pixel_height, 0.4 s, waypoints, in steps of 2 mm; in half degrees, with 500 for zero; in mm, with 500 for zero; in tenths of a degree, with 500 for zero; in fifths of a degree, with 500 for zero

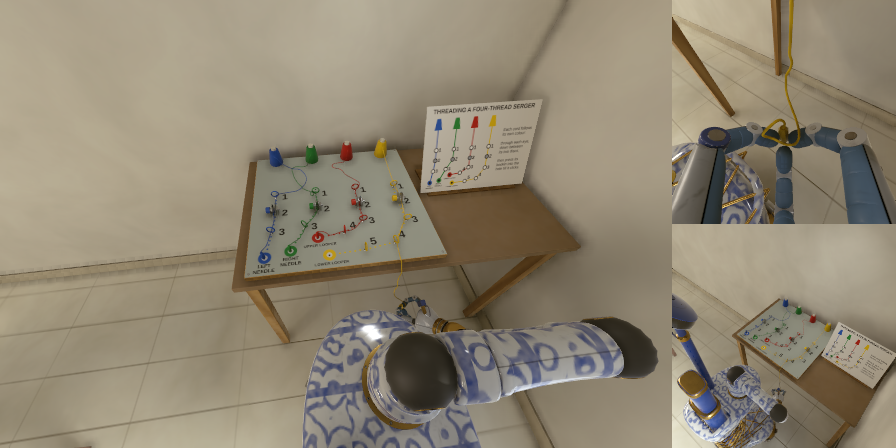R 241 899 318, -58 55 60, 81 41 41, 11, tips 0 -14 133, 12 7 132, -10 6 131. Base. Head -6 51. Camera 1427, 0 78 62, 100 0 0

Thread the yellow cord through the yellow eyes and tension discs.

R407304287500499500497t500501500i499498499m500500500 B500500499 E501500
